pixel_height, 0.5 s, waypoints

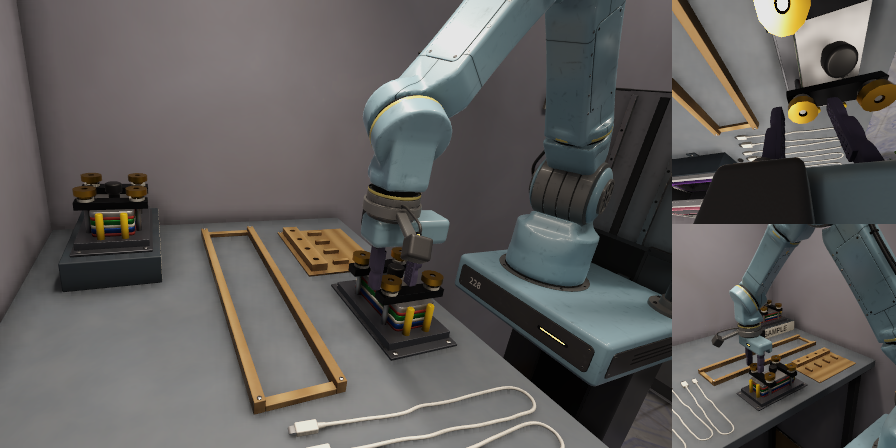R 81 231 444, -1 100 1, 92 0 38, 43. Camera 318, 4 34 94, 99 -11 0

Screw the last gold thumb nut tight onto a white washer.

R393284086500370499500
